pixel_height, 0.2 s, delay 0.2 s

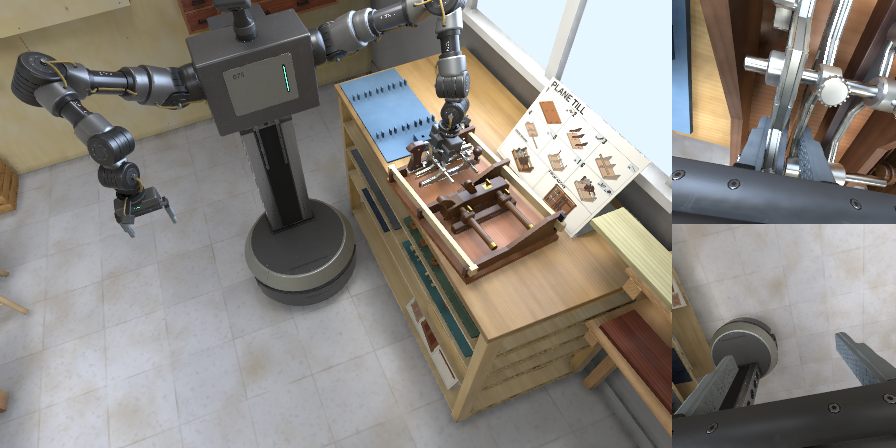R -616 1003 806, 0 100 0, -93 0 -36, 110. L 240 1132 1113, -16 99 -7, 43 1 -90, 30. Base. Camera 1216, -7 79 61, 100 9 0

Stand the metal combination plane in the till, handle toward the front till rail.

R151224214500500500500 L437166060499500500471 B500500500
